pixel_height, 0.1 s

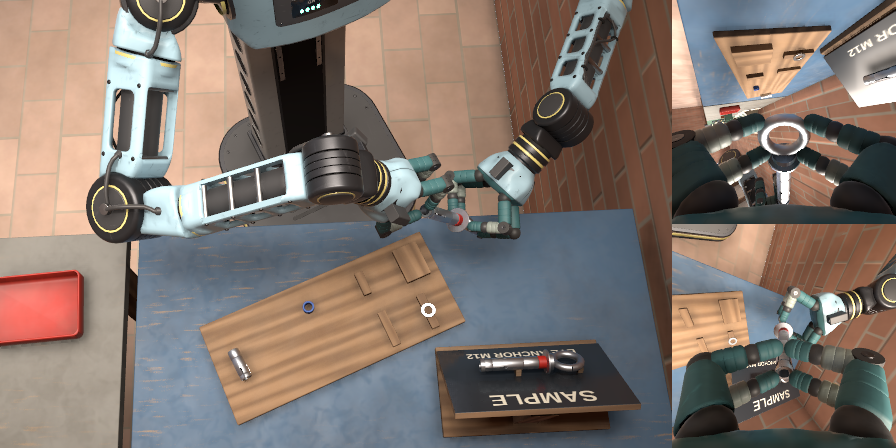R 120 986 382, 56 81 14, 72 -57 39, 0, tips 19 -8 107, 19 8 106, -19 12 109, -19 -13 109. L 188 1093 380, -65 44 -62, 58 -24 -78, 33, tips 19 24 109, 19 -24 110, -19 -21 110, -19 21 109. Base. Camera 1228, 0 94 33, 100 0 0

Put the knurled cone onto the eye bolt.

R423199242503504501501t500499500i500500500m500495497r500504497 L459227136500500500485t500488494i501518488m501512494r501485487 B500500500
